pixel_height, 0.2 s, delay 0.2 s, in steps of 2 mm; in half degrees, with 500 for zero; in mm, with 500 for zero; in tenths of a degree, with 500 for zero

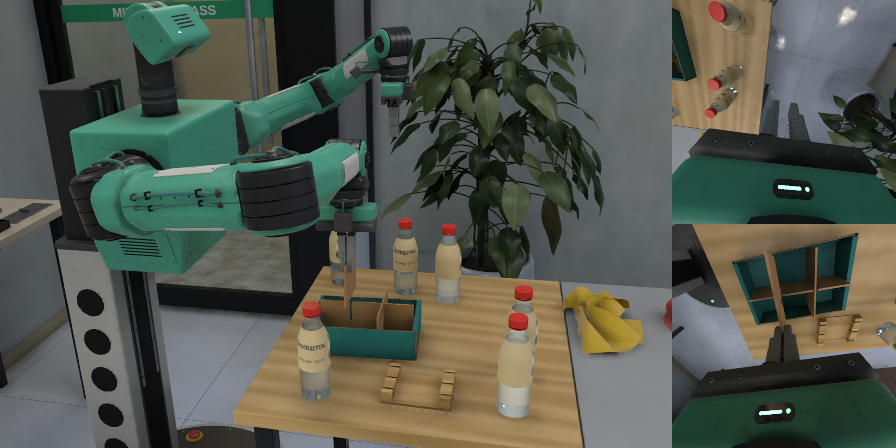R 1 535 1195, -2 99 -11, 98 0 -18, 2. L 128 373 1622, 0 100 0, 22 0 98, 15. Base. Camera 1493, -1 35 94, 100 4 0

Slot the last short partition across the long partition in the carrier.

R346276467500500500498 L393130560 B500500500
